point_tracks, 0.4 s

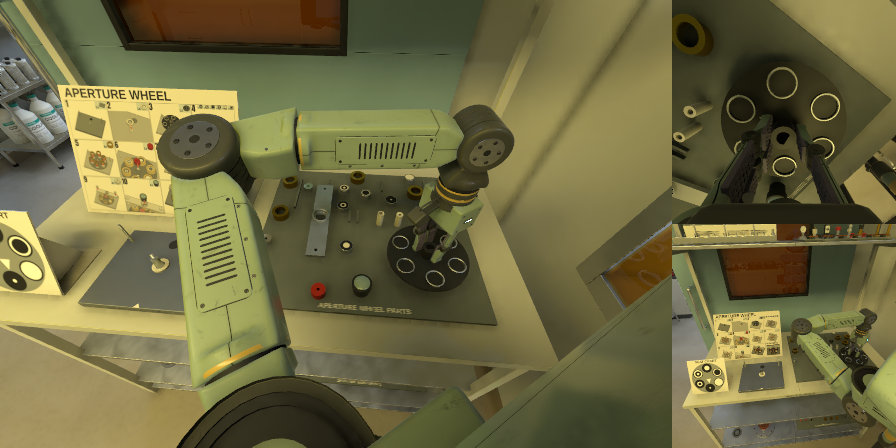R 193 48 554, 0 67 74, 48 65 -59, 28. Base. Camera 1310, 0 -67 -74
0: (448.0, 204.1, 0.465)
1: (421.7, 238.6, 0.568)
2: (438.0, 255.3, 0.539)
base: (0.000, 0.000, 0.000)

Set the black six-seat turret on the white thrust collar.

0: (428.0, 195.7, 0.449)
1: (406.0, 234.4, 0.549)
2: (419.0, 247.9, 0.526)
